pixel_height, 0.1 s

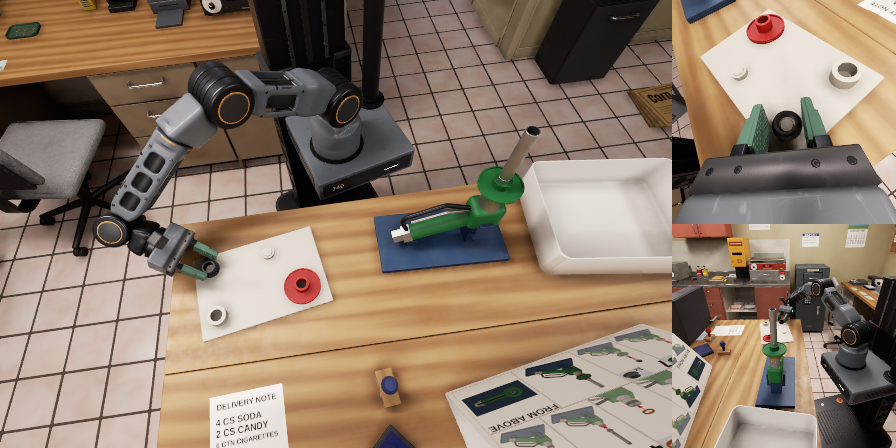R -316 698 294, 84 47 -28, -31 -1 -95, 40. Base. Camera 741, -4 87 49, 100 5 0

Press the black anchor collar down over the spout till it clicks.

R205264042500501500479 B500500500
